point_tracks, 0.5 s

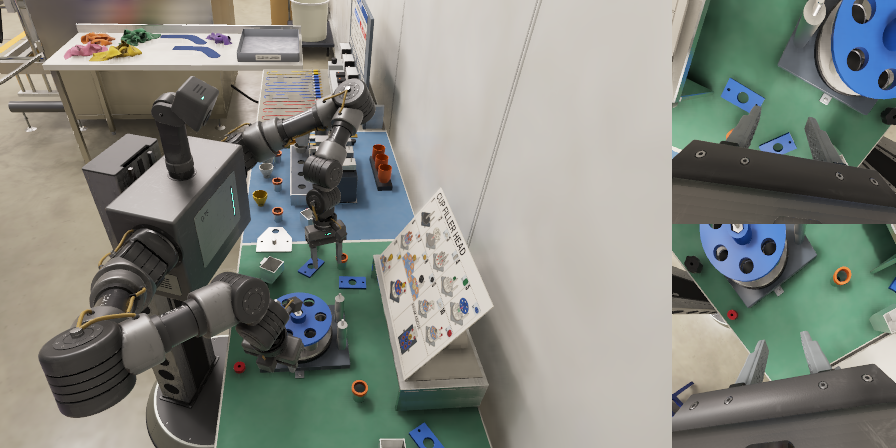R -119 297 970, 5 59 81, 95 22 -22, 46. L -26 110 1337, 4 88 48, -94 19 -27, 62. Base. Camera 1869, 3 -77 -64
0: (270.2, 340.5, 0.873)
1: (265.3, 357.3, 0.977)
2: (293.9, 365.9, 0.963)
10: (324.2, 224.9, 1.279)
11: (312.9, 263.3, 1.326)
12: (339.3, 257.4, 1.348)
base: (0.000, 0.000, 0.000)

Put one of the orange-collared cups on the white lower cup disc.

0: (270.5, 340.5, 0.873)
1: (265.6, 357.2, 0.977)
2: (294.1, 365.9, 0.963)
10: (341.0, 218.5, 1.367)
11: (327.4, 250.5, 1.432)
12: (351.8, 245.2, 1.454)
